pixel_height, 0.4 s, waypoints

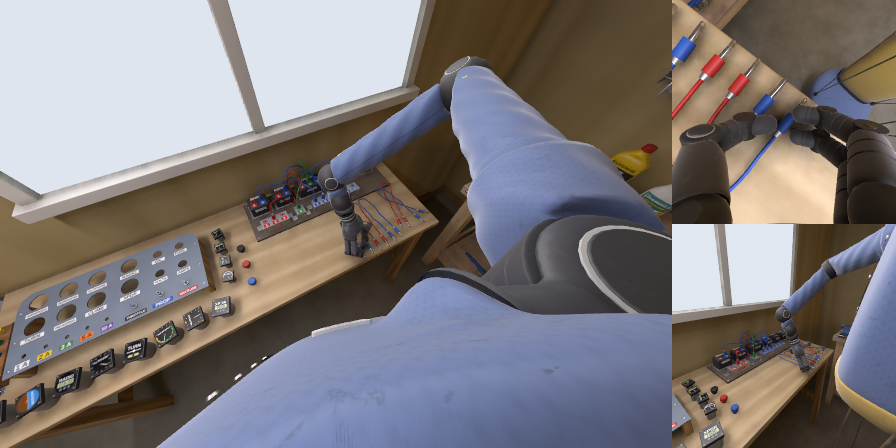R 109 857 432, 35 89 -28, -47 -9 -88, 16, tips 0 -20 159, 15 19 160, -15 18 159. Base. Head -24 57. Camera 866, 0 84 55, 100 0 0

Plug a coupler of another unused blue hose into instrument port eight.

R361248010500500500500t500500500i500500500m500501501 B500500500 E501500
